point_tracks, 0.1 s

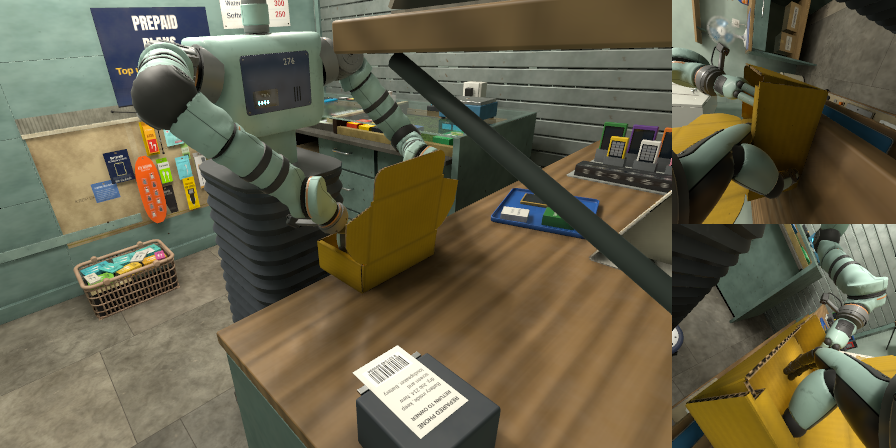R 53 79 853, 26 93 25, 71 -36 60, 71, tips 9 -4 104, 14 81 105, 3 80 105. L 194 40 899, 40 91 -5, 78 -31 55, 4, tips 14 -32 102, 18 -49 104, 4 -49 105. Base. Camera 1311, -6 -90 -43
0: (346.0, 207.0, 0.822)
1: (345.0, 268.6, 0.825)
2: (373.6, 251.0, 0.880)
3: (0.009, -0.004, 0.104)
4: (0.014, 0.081, 0.105)
5: (0.003, 0.080, 0.105)
10: (398.5, 192.5, 0.906)
11: (423.8, 238.7, 0.906)
12: (416.7, 242.3, 0.893)
13: (0.014, -0.032, 0.102)
14: (0.018, -0.049, 0.104)
15: (0.004, -0.049, 0.105)
base: (0.000, 0.000, 0.000)

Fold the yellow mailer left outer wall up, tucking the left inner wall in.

0: (345.9, 210.9, 0.825)
1: (345.5, 271.8, 0.829)
2: (372.7, 254.7, 0.882)
3: (0.013, 0.000, 0.105)
4: (0.017, 0.078, 0.106)
10: (395.2, 194.5, 0.917)
11: (424.1, 238.3, 0.902)
12: (418.3, 241.3, 0.891)
13: (0.015, -0.046, 0.096)
14: (0.017, -0.040, 0.101)
15: (0.004, -0.043, 0.102)
